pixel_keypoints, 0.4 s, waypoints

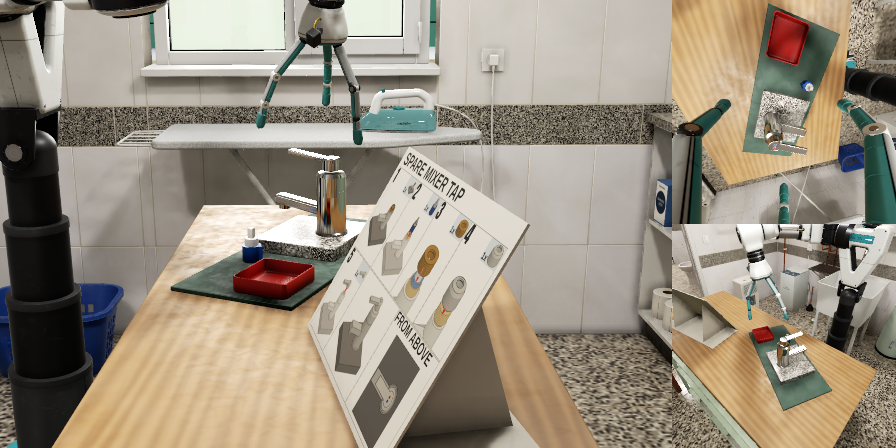R -36 -180 1478, -10 86 50, -75 -39 53, 175, tips 0 -96 200, 83 48 200, -83 48 200. Camera 484, 0 -96 -27

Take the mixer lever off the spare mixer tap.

R490215571540320560444311542
